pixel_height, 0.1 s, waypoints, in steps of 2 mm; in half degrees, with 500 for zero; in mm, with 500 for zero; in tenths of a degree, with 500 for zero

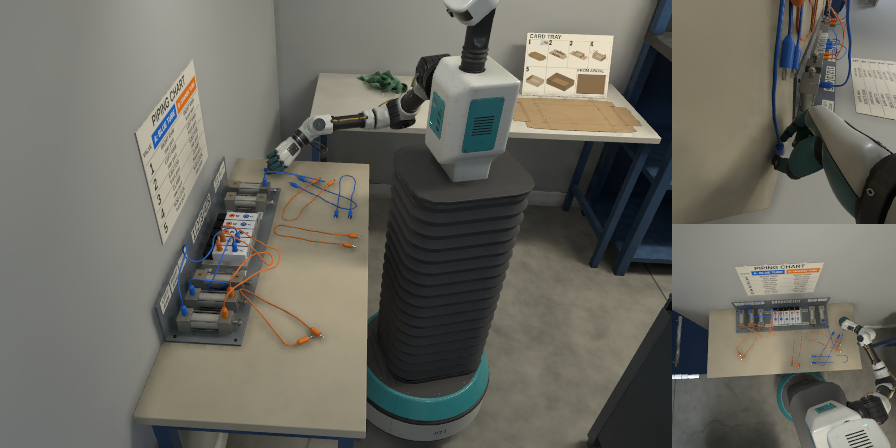R -225 993 1593, -79 60 10, -13 0 -99, 13, tips 14 27 124, 15 66 125, 6 43 74, -10 41 66, -22 39 59. Base. Camera 1864, 1 61 79, 100 -2 0

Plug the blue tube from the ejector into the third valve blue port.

R268168437500500499493t501505500i500496500m500500500r500500500l500500501 B500500500
